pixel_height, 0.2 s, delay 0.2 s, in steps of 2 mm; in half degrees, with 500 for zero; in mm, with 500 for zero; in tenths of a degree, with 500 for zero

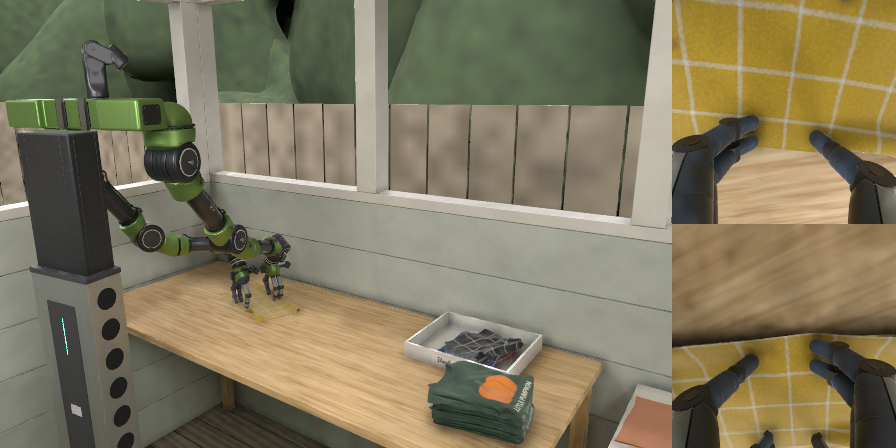R -280 841 2155, 0 100 0, 57 0 -82, 52, tips 0 -35 145, 12 35 146, -12 34 146. L -392 842 2078, 0 100 0, 57 0 -82, 52, tips 0 35 145, 12 -34 146, -12 -34 146. Base. Camera 1659, -1 25 97, 100 2 0

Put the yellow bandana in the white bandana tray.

R272294406500500500499t500500500i500500500m500500500 L242302406500500500501i500499501m500500500 B500500500
